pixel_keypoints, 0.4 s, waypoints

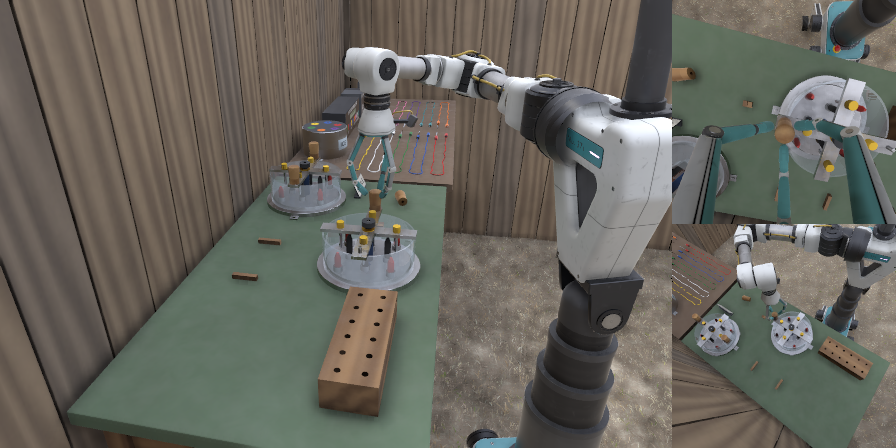R 97 -82 1205, 2 89 45, -49 40 -77, 37, tips 0 -24 199, 22 12 199, -22 12 199. Base. Camera 625, -2 -89 -45

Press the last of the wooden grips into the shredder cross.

R540368495544433498533447492t500495500i504502500m496502500 B500500500
